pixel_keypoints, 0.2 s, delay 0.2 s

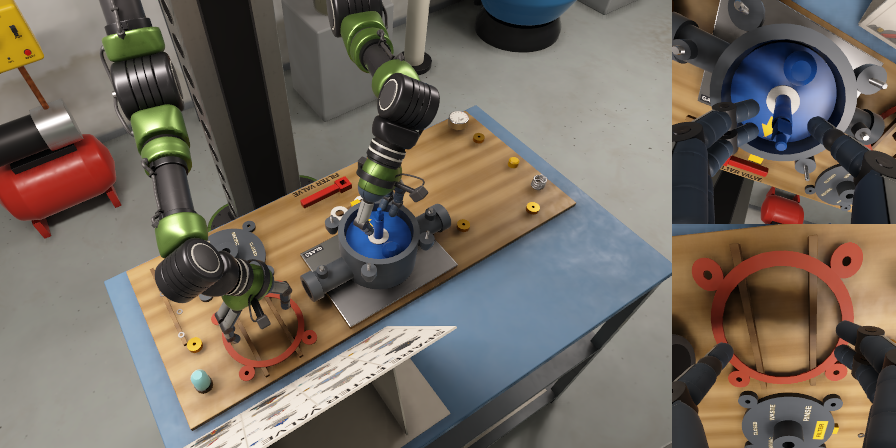R -142 172 931, 4 61 79, -85 44 -29, 90, tips 0 -54 146, 12 53 147, -12 53 147. L 79 -11 938, 5 59 80, -62 65 -44, 42, tips 0 30 145, 12 -30 147, -12 -30 147. Base. Camera 903, -5 -61 -79

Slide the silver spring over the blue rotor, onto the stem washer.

R411588500450616501394661499t500500500i500500500m500500500 L544395457530484460553449463t500502500i500499500m500499500 B500500500
